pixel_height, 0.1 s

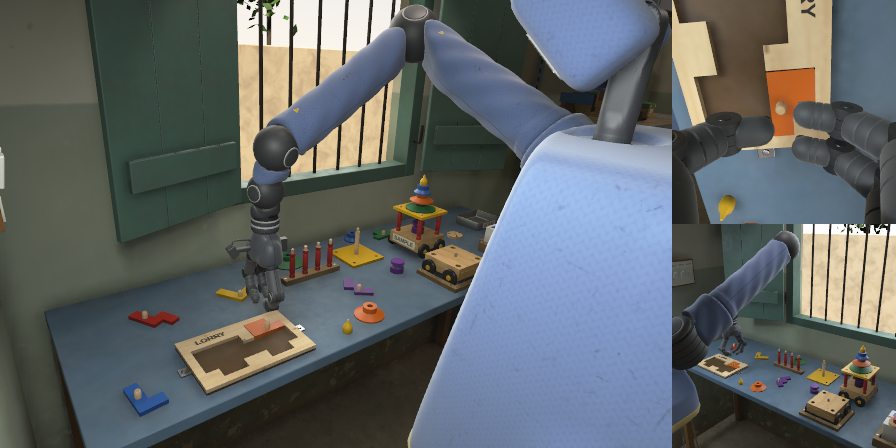R -133 538 877, -1 100 -2, -50 1 87, 13, tips 0 -19 159, 15 16 160, -15 18 160. Camera 619, 2 36 93, 100 -5 0

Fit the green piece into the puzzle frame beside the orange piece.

R268277129502506502500t500501500i500500500m500500500
